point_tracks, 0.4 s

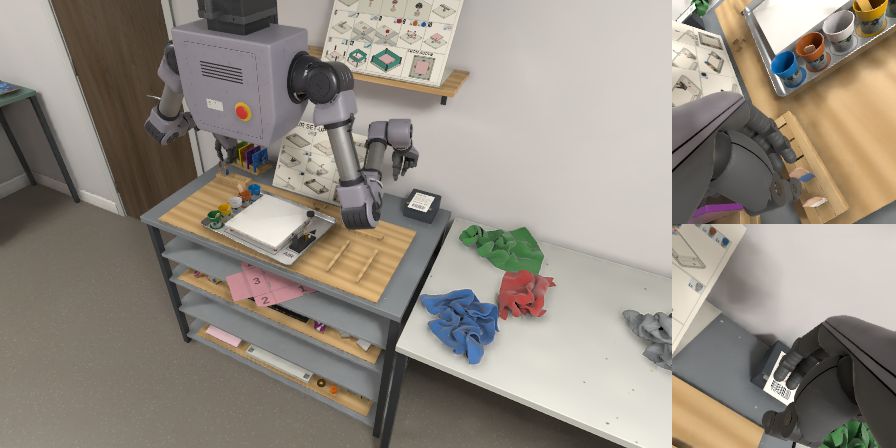R 220 -176 1486, -6 83 55, 45 -47 76, 31, tips 15 24 124, 22 69 125, 5 70 125, -11 40 66, -27 38 59. L -482 -276 1820, -20 72 67, -87 -44 21, 15, tips 15 -33 124, 22 -62 125, 5 -63 125, -11 -40 66, -27 -38 59. Base. Camera 1019, 2 -79 -61
0: (402.3, 141.2, 1.420)
1: (394.8, 175.9, 1.466)
2: (399.7, 170.4, 1.505)
3: (0.015, 0.024, 0.124)
4: (0.022, 0.069, 0.125)
5: (0.005, 0.070, 0.125)
6: (-0.011, 0.040, 0.066)
7: (-0.027, 0.038, 0.059)
10: (224.5, 135.4, 1.741)
11: (220.4, 157.5, 1.824)
12: (227.0, 160.9, 1.817)
13: (0.015, -0.033, 0.124)
14: (0.022, -0.062, 0.125)
15: (0.005, -0.063, 0.125)
16: (-0.011, -0.040, 0.066)
17: (-0.027, -0.038, 0.059)
base: (0.000, 0.000, 0.000)

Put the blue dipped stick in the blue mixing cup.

0: (402.3, 141.2, 1.420)
1: (394.7, 175.9, 1.466)
2: (399.6, 170.4, 1.505)
3: (0.015, 0.023, 0.125)
4: (0.022, 0.070, 0.125)
5: (0.005, 0.071, 0.125)
7: (-0.028, 0.038, 0.059)
10: (225.5, 139.8, 1.752)
11: (221.3, 161.5, 1.836)
12: (227.9, 164.9, 1.829)
13: (0.015, -0.031, 0.124)
14: (0.022, -0.063, 0.125)
15: (0.005, -0.062, 0.124)
16: (-0.011, -0.040, 0.067)
17: (-0.027, -0.038, 0.060)
